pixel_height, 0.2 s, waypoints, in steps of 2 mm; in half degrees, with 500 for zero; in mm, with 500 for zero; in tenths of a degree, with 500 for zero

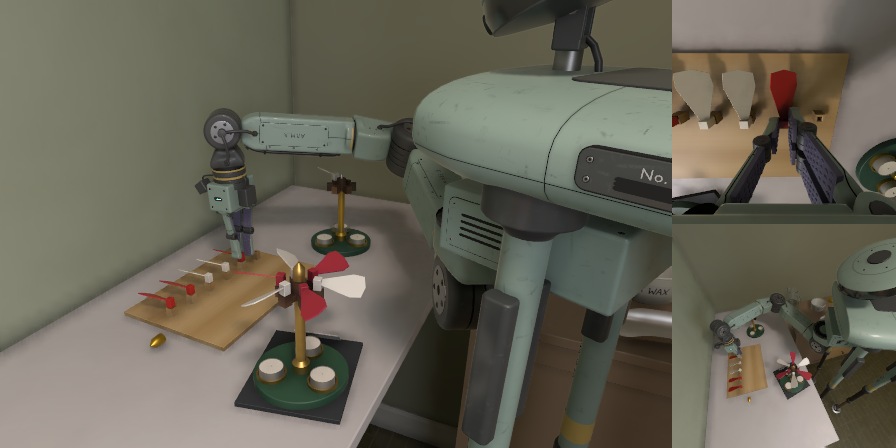R -193 448 934, 6 100 -1, 46 -2 89, 11. Base. Camera 1362, 0 39 92, 100 -1 0

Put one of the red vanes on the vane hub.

R239243462500501500497 B499500500
